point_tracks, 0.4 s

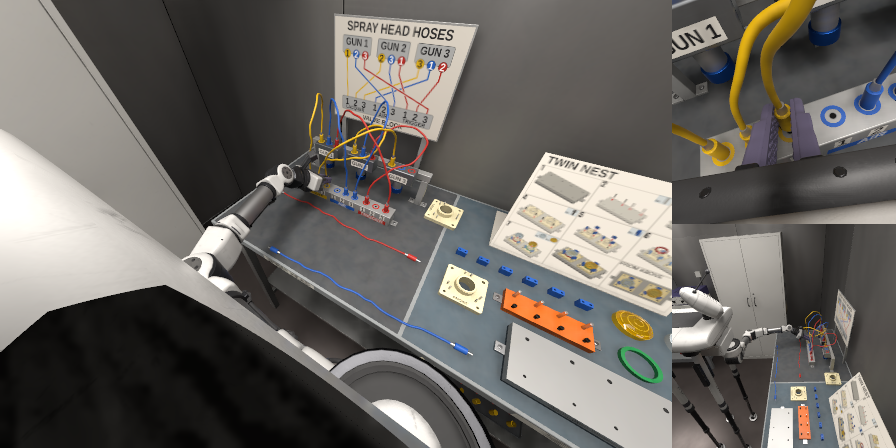R -37 -170 840, 58 -14 80, 74 50 -45, 13. Base. Camera 595, 0 -67 -75
0: (302.9, 176.9, 0.744)
1: (322.0, 176.0, 0.847)
2: (328.5, 179.6, 0.832)
base: (0.000, 0.000, 0.000)

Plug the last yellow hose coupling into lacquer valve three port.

0: (303.2, 179.7, 0.753)
1: (323.3, 179.3, 0.854)
2: (327.1, 181.5, 0.844)
